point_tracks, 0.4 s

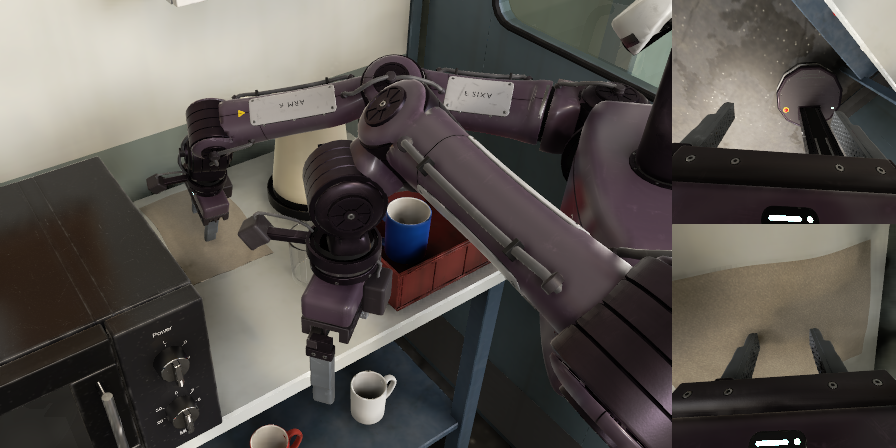R -248 -6 1318, -18 55 82, -43 -79 43, 56. L 7 130 741, 0 77 64, 32 -60 73, 110. Camera 866, 1 -77 -64
0: (205.0, 181.9, 1.220)
1: (210.1, 236.2, 1.302)
2: (195.8, 204.0, 1.335)
10: (342.5, 262.4, 0.664)
11: (359.7, 303.5, 0.788)
12: (321.3, 394.2, 0.694)

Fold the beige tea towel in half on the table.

0: (207.5, 192.5, 1.202)
1: (216.8, 252.1, 1.272)
2: (201.9, 222.0, 1.313)
10: (341.8, 262.4, 0.665)
11: (359.2, 303.6, 0.789)
12: (320.7, 394.2, 0.694)
